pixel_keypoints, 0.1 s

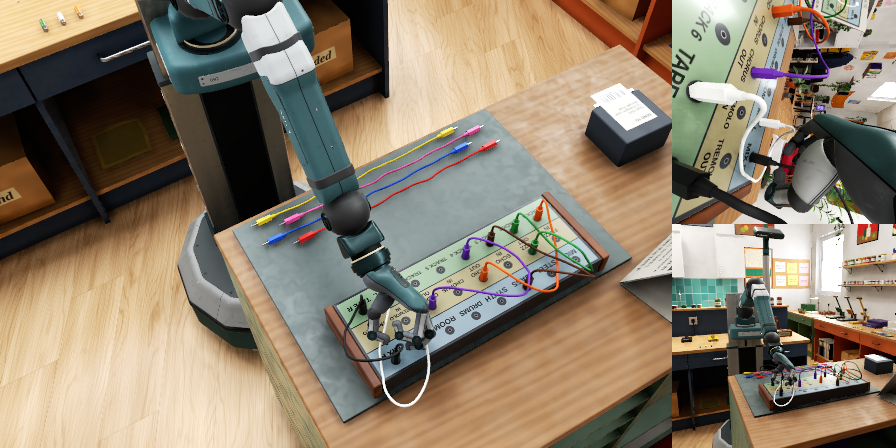R 97 203 1130, -15 98 14, 96 18 -22, 13, tips 17 27 106, 17 67 108, 6 43 75. Base. Camera 1147, -7 -58 -81

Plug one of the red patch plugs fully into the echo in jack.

R572551486549657487572664486t500500500i500501500m500501499 B500500500
